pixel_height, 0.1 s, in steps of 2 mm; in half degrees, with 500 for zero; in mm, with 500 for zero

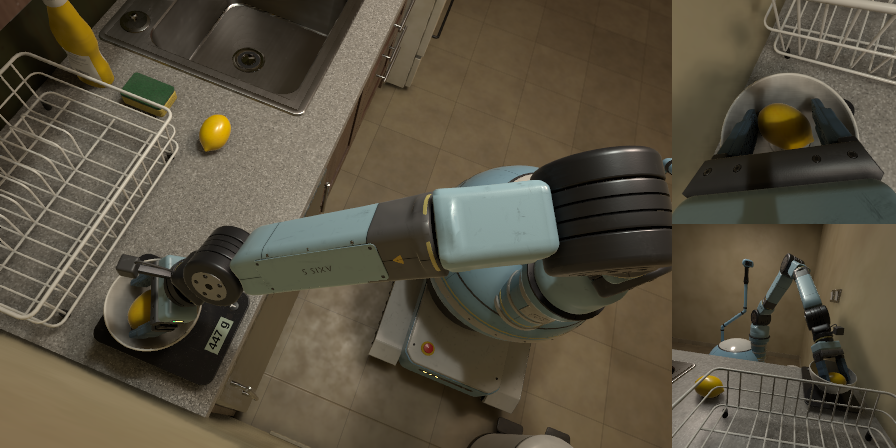R -230 756 173, -66 74 -10, -14 0 99, 74. Camera 1734, 10 91 41, 99 -11 0

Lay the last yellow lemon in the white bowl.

R141297507500499500500
